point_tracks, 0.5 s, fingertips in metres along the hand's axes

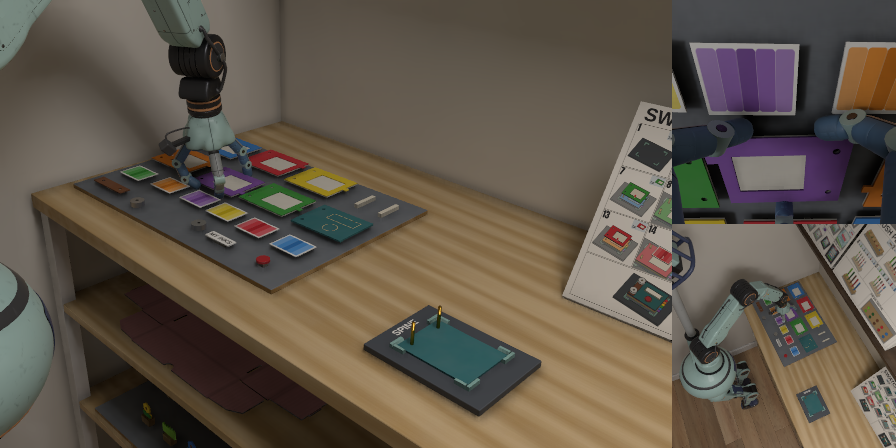R -222 -68 1394, 4 85 52, -31 -48 82, 84, tips 0 -36 136, 32 17 137, -68 39 147. Base. Camera 580, 2 -90 -44
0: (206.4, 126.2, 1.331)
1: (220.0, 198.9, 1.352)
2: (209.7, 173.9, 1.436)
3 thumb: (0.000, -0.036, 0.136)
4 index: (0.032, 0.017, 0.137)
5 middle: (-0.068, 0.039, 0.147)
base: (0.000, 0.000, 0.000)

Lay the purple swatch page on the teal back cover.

0: (206.1, 118.6, 1.325)
1: (218.8, 190.0, 1.351)
2: (209.9, 168.8, 1.424)
3 thumb: (0.000, -0.035, 0.136)
4 index: (0.030, 0.017, 0.136)
5 middle: (-0.057, 0.033, 0.150)
